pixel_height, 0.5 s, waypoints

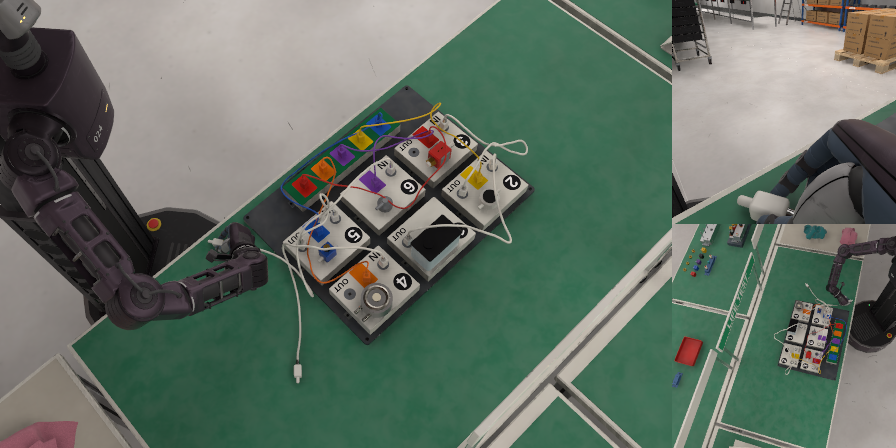R -345 1472 681, -64 76 15, 22 0 97, 5, tips 13 26 104, 13 49 105, 6 36 58, -8 34 52, -17 33 47. Base. Camera 1486, -5 90 44, 100 5 0

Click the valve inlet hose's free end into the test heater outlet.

R217235045500500500495t502520492i504480491m500500496r500500497l500500497 B500500500
